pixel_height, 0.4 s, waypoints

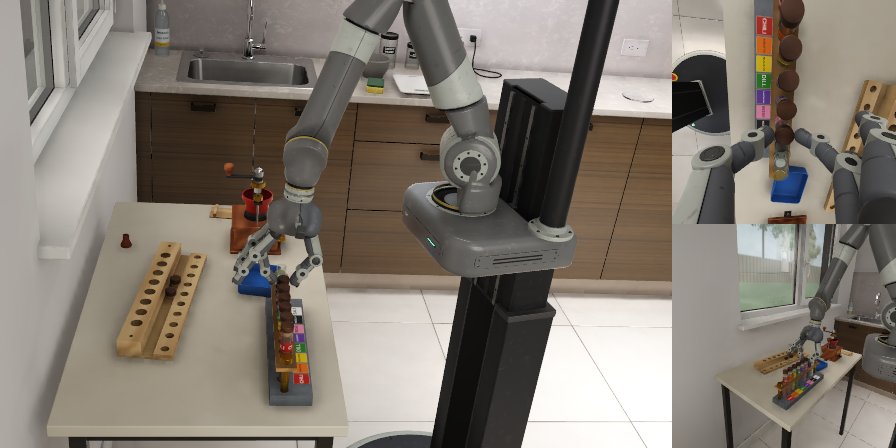R -30 898 1504, -9 99 -11, -99 -10 -10, 25, tips 0 -25 176, 30 98 175, 0 24 179, -30 95 176. Base. Camera 1059, 4 45 89, 100 -9 0

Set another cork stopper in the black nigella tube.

R283271168500500500506t500497500i500523485m500503500r500523487 B500500500
